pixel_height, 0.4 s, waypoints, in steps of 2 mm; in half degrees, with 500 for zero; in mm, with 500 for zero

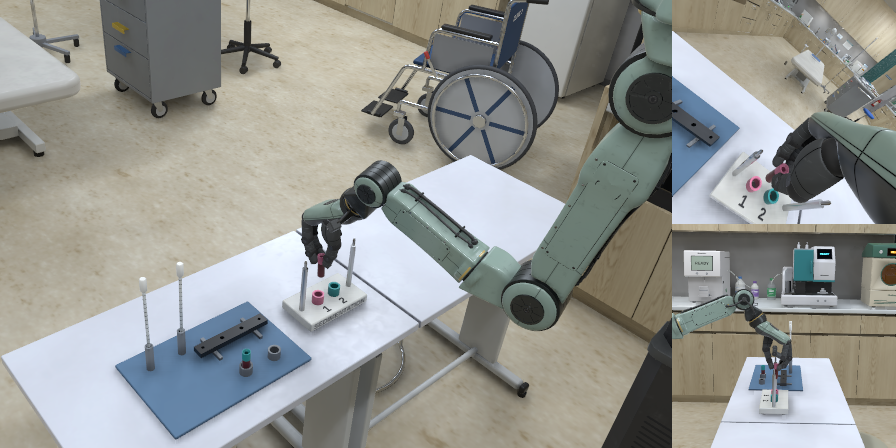R 51 866 1151, 5 100 0, -68 4 73, 8, tips 19 40 149, 31 67 151, 8 67 150, -13 50 72. Camera 1742, 5 56 83, 100 -9 0

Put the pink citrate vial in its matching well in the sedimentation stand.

R319270419501500500492t501505499i499497499m500498499r500500500
